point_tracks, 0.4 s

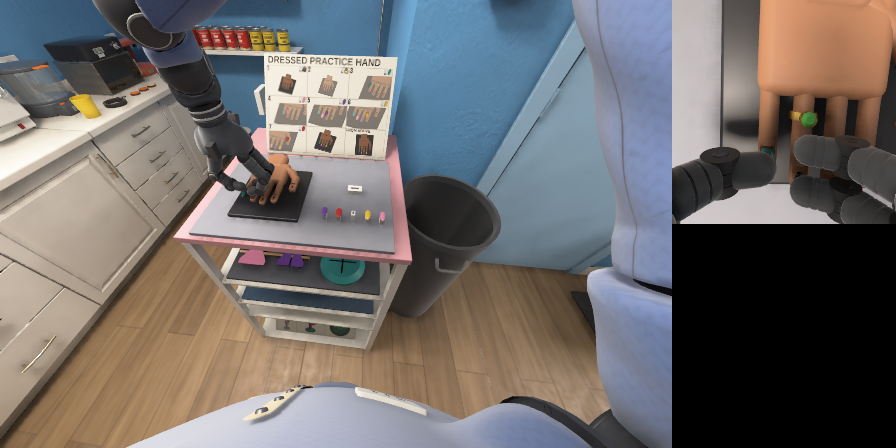R -217 -86 560, 8 62 78, 99 4 -14, 10, tips 0 -17 160, 15 16 160, -15 15 160. Camera 431, 0 -67 -74
0: (225.9, 145.9, 0.466)
1: (242.5, 188.5, 0.562)
2: (253.8, 188.7, 0.558)
3: (0.000, -0.017, 0.160)
4: (0.015, 0.016, 0.160)
5: (-0.015, 0.015, 0.160)

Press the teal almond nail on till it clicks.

0: (255.3, 141.9, 0.426)
1: (262.8, 182.2, 0.531)
2: (276.1, 183.8, 0.530)
3: (0.000, -0.018, 0.160)
4: (0.015, 0.016, 0.161)
5: (-0.015, 0.016, 0.159)
